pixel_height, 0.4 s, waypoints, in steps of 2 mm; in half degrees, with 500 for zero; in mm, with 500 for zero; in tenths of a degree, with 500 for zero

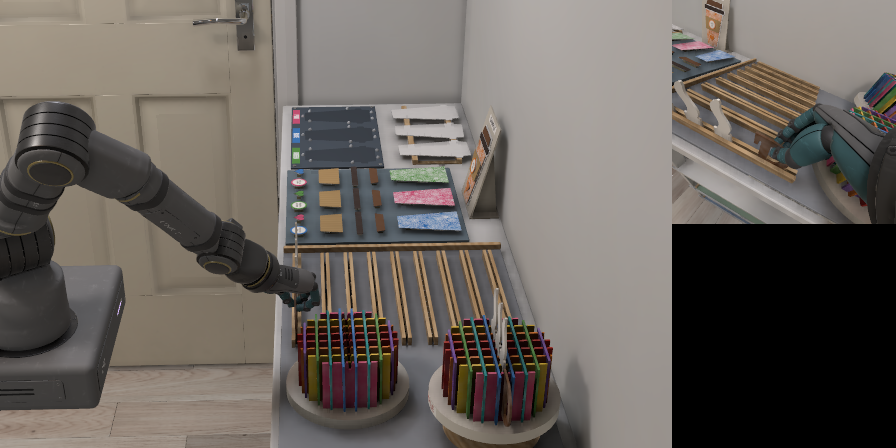R -67 942 1437, -2 88 47, 100 1 2, 0, tips 13 31 104, 17 43 104, 3 43 103. Base. Camera 1811, 0 49 87, 100 0 0

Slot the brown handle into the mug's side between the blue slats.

R296289446t500509497i500496498m500498499 B500500500
